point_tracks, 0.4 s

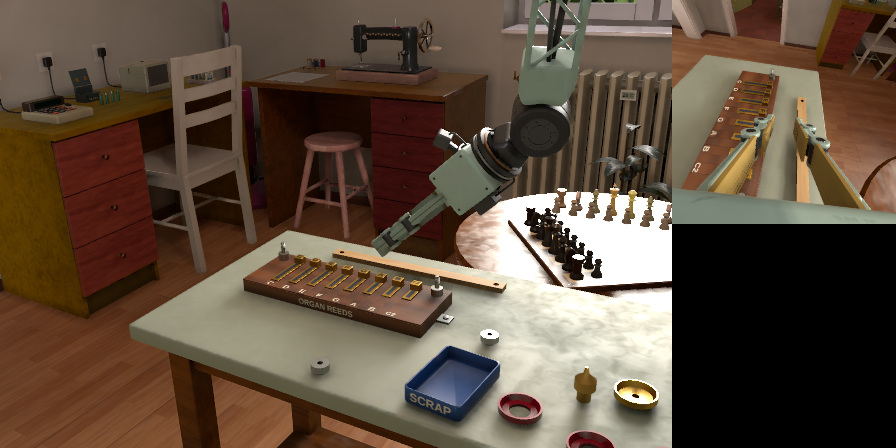R 101 23 1212, -59 52 62, 52 -34 78, 40. Base. Camera 1326, -4 -93 -37
0: (438.0, 199.5, 1.138)
1: (384.0, 242.2, 1.189)
2: (399.4, 230.3, 1.236)
base: (0.000, 0.000, 0.000)

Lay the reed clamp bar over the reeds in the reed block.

0: (462.6, 209.0, 1.180)
1: (409.3, 250.0, 1.230)
2: (423.0, 238.1, 1.277)
